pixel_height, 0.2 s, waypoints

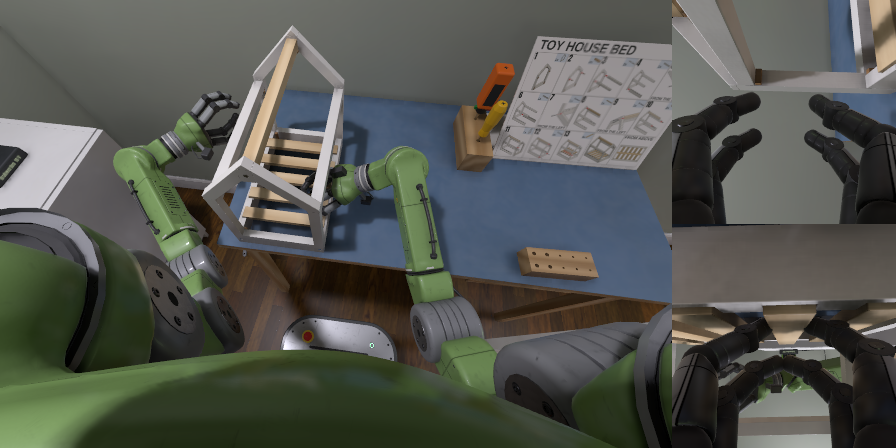R -67 576 364, -82 56 11, -13 0 -99, 25, tips 18 -16 147, 18 24 147, -18 5 143, -18 -7 143. L -261 492 559, 74 0 67, 0 100 0, 40, tips 18 28 146, 18 -28 146, -18 -28 147, -18 28 147. Base. Camera 643, 0 90 44, 100 0 0

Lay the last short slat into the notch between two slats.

R308193066500500500485t500513495i501479493m500493497r500507497 L233111151500500500501t500501500i500500500m500500500r500500500 B500500500
